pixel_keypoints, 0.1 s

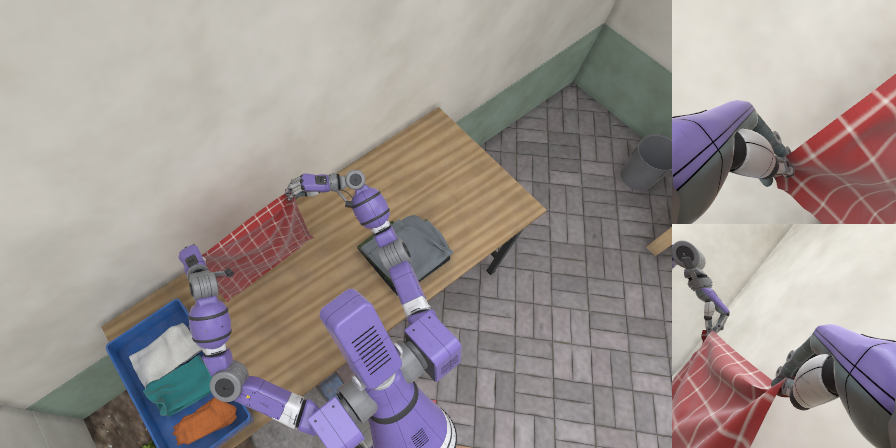R -150 -94 1742, -77 36 52, -62 -27 -73, 0, tips 14 58 117, 23 55 126, 5 59 128, -13 48 122. L -449 113 1654, -16 16 97, 51 86 -6, 0, tips 15 -47 124, 22 -54 127, 3 -45 125, -13 -47 122. Base. Camera 1983, -5 -43 -90

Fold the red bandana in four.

R479441510455463510451461510t506519488i496477488m499484491r500501500 L356549509361558508358551508t506460477i496530485m502510494r500500500 B500500500
